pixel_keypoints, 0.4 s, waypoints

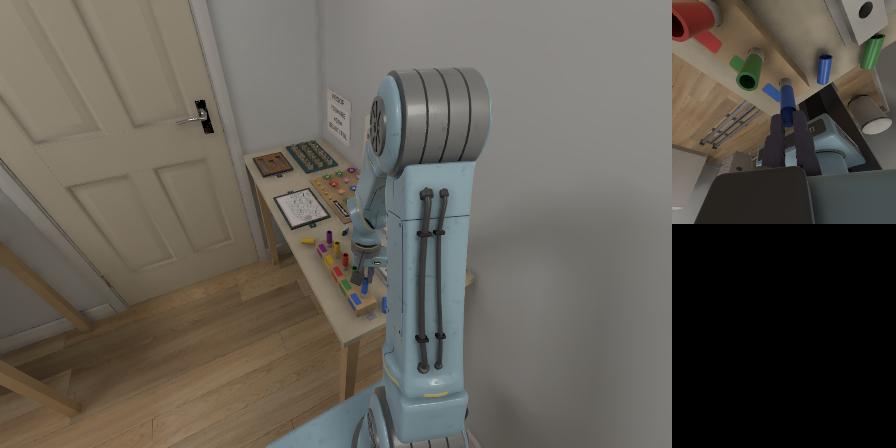R 69 134 711, 0 83 56, 100 3 -4, 10. Camera 664, 0 -75 -66

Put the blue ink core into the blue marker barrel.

R529522502521579502530580502
